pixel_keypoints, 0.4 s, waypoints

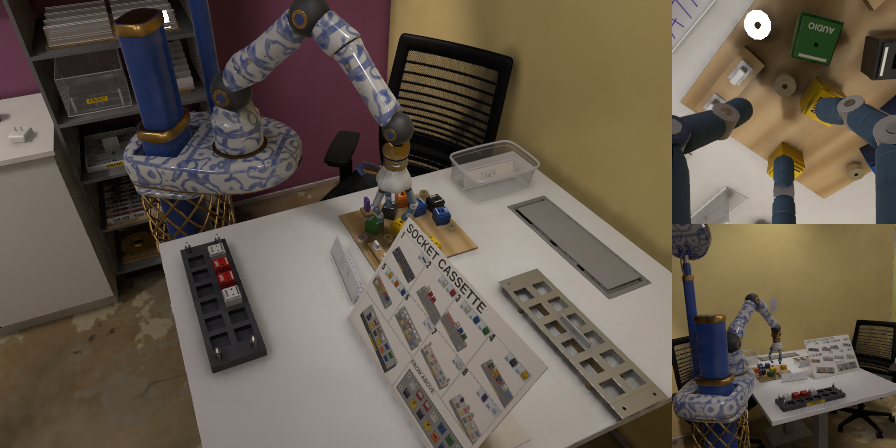R 147 -31 1357, 1 77 64, 81 -38 44, 54, tips 0 -35 147, 30 17 147, -30 17 146. Base. Camera 962, -2 -77 -64

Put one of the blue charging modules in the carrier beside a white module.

R607403548596467542607449547t500501500i500500500m500500500 B500500500
